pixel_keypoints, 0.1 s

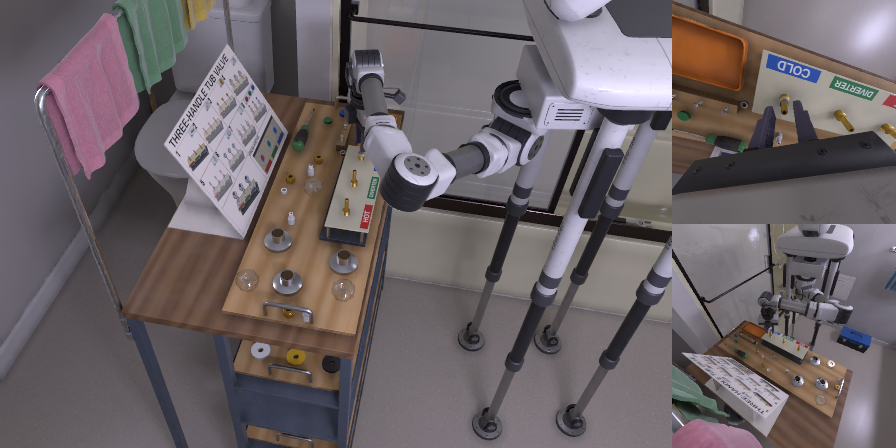R 66 -203 1554, -2 69 72, 32 69 -65, 26. Camera 1096, 2 -69 -72

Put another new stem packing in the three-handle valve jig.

R527311493522364494529380494
